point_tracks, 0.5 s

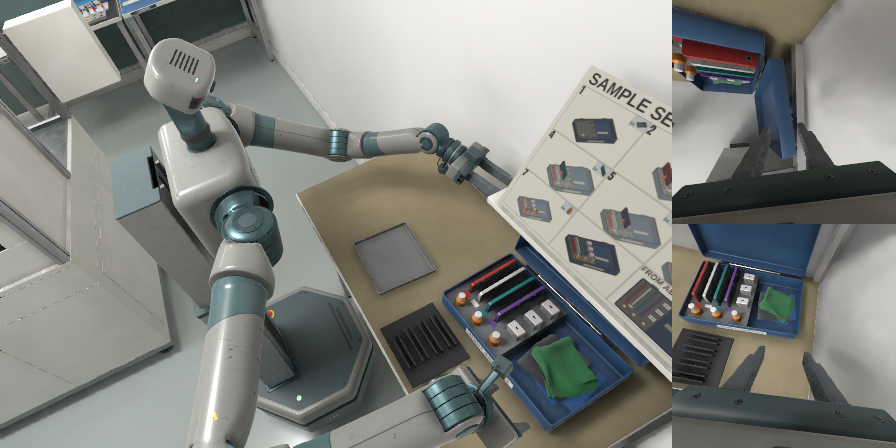R 322 349 764, 61 34 72, 44 61 -66, 69. L 460 -78 1051, 74 62 -27, 66 -58 48, 50. Base. Camera 1078, -18 -62 -77
0: (483.1, 406.6, 0.678)
1: (488.9, 386.6, 0.794)
2: (522.7, 429.8, 0.735)
10: (473.2, 166.3, 1.084)
11: (517.6, 185.7, 1.068)
12: (505.5, 200.3, 1.034)
base: (0.000, 0.000, 0.000)

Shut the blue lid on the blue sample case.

0: (482.9, 406.6, 0.679)
1: (488.8, 386.6, 0.794)
2: (522.6, 429.8, 0.735)
10: (477.5, 168.2, 1.078)
11: (522.1, 187.8, 1.062)
12: (510.1, 202.6, 1.029)
